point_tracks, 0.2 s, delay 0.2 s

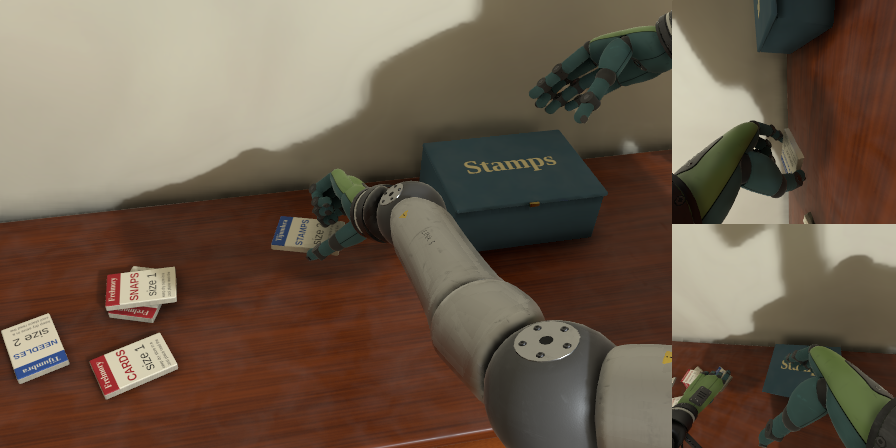R 276 -149 906, -69 71 15, -17 -36 92, 96, tips 15 -12 123, 21 106 124, 4 106 125, -13 107 122, -28 104 102. L -30 15 966, -73 40 55, -22 63 -75, 29, tips 28 -26 125, 22 -96 126, 6 -44 74, -10 -40 66, -21 -39 60. Camera 709, 1 -77 -64
0: (632.6, 29.3, 0.888)
1: (582.1, 112.8, 0.853)
2: (539.3, 92.7, 0.959)
3: (0.015, -0.012, 0.123)
4: (0.021, 0.106, 0.124)
5: (0.004, 0.106, 0.125)
6: (-0.013, 0.107, 0.122)
7: (-0.028, 0.104, 0.102)
10: (382.4, 195.5, 0.900)
11: (307.9, 246.4, 0.948)
12: (317.0, 222.6, 0.984)
13: (0.028, -0.026, 0.125)
14: (0.022, -0.096, 0.126)
15: (0.006, -0.044, 0.074)
16: (-0.010, -0.040, 0.066)
17: (-0.021, -0.039, 0.060)

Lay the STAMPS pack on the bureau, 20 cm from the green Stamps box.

10: (424.1, 180.5, 0.942)
11: (352.5, 221.3, 1.004)
12: (360.2, 206.7, 1.028)
13: (0.028, -0.032, 0.124)
14: (0.022, -0.089, 0.127)
16: (-0.010, -0.040, 0.067)
